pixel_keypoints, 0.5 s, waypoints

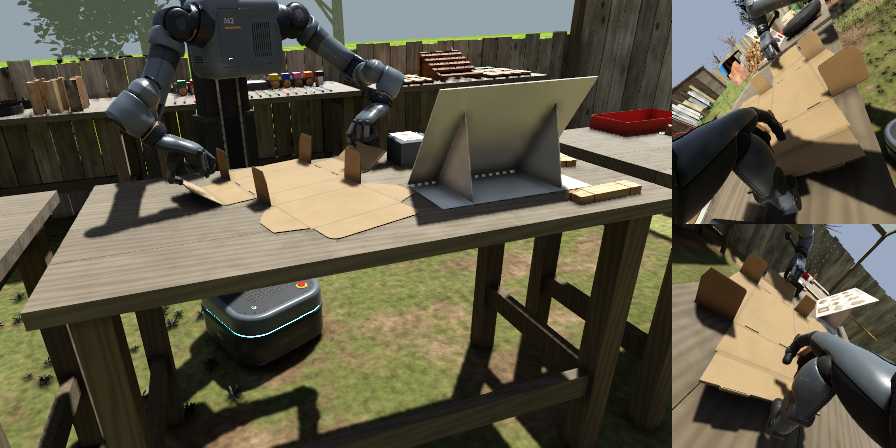R -356 -109 1169, 13 90 41, 94 -24 23, 33, tips 17 11 110, 27 79 110, 6 44 75, -13 40 67. L 84 -239 1431, -2 95 32, 68 -22 70, 34, tips 17 -11 110, 27 -78 110, 6 -44 75, -13 -40 67. Base. Camera 1249, -4 -92 -39

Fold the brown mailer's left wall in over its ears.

R348357496352430498370423496t502506497i500500500m500500500r500500500 L527317495528376492519378497t502494497i501500500m500500500r500500500
